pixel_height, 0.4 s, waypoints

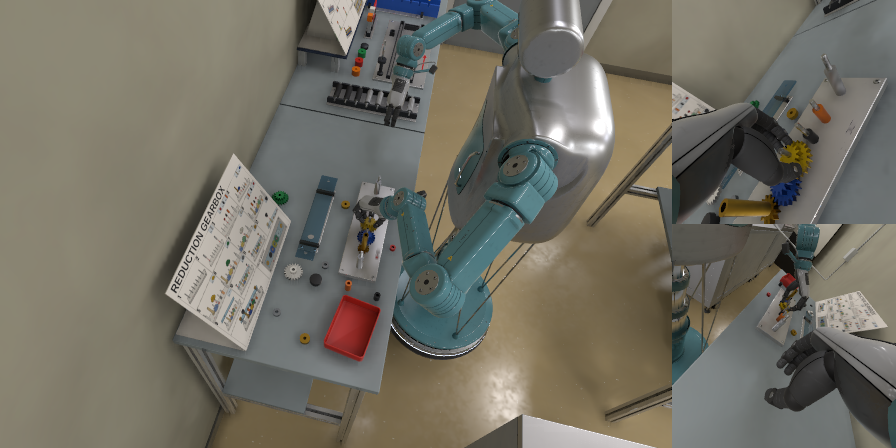R 244 1041 1137, 0 100 0, -40 0 -92, 34, tips 15 22 124, 21 72 126, 4 71 125. L 158 1127 786, 0 100 2, 81 1 -59, 27, tips 15 -25 124, 21 -67 126, 4 -65 125. Base. Camera 1180, 4 82 56, 100 -5 0

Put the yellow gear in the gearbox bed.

Rt500500500i500500500m500500500 L369219054500501500505t500503500i500497500m500497500
